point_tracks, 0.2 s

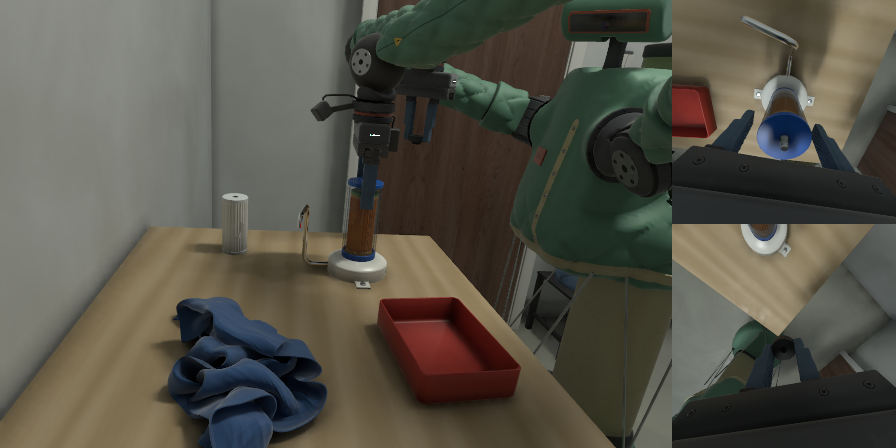R 163 -178 911, -9 94 32, -86 -24 46, 29. L 48 -50 769, -8 94 32, -3 -32 95, 80. Base. Camera 339, 8 -94 -32
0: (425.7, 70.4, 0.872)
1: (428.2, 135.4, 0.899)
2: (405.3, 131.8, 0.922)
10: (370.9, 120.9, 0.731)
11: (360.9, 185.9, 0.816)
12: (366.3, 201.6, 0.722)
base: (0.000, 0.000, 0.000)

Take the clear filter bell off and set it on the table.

0: (425.7, 70.4, 0.872)
1: (421.6, 134.4, 0.906)
2: (411.7, 132.9, 0.915)
10: (370.8, 120.8, 0.730)
11: (361.9, 188.6, 0.798)
12: (365.1, 198.1, 0.740)
